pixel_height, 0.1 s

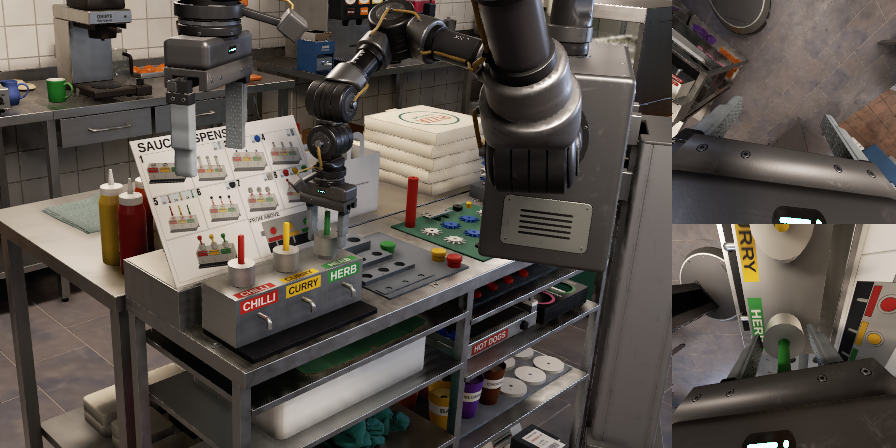R 1 601 1557, 0 100 0, -83 0 56, 62. L -123 223 825, 0 100 0, -30 0 -95, 110. Base. Camera 746, 1 34 94, 100 -3 0

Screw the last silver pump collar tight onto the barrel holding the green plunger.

R326237145500466500500 L211149523 B500500500
